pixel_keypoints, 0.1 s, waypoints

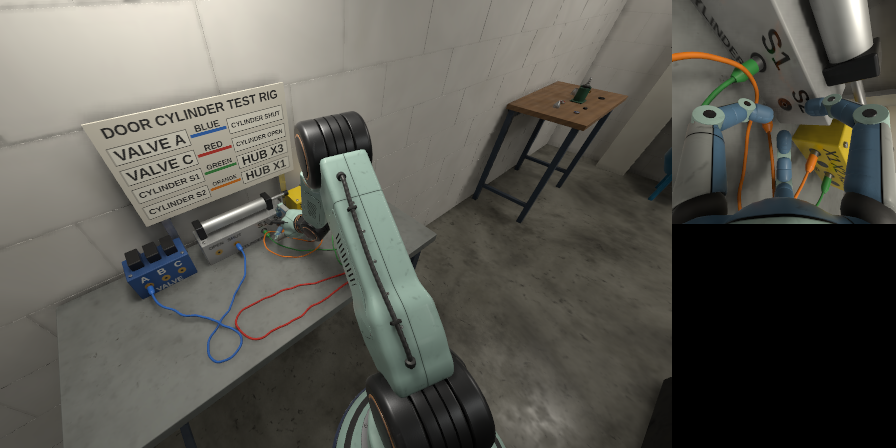R -186 -1 957, -55 0 84, 48 -82 31, 35, tips 0 -22 133, 29 17 138, -18 11 132. Base. Camera 704, 0 -73 -68

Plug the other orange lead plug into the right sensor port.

R473490489451507479455489480t500500499i491494495m499500501 B500500500
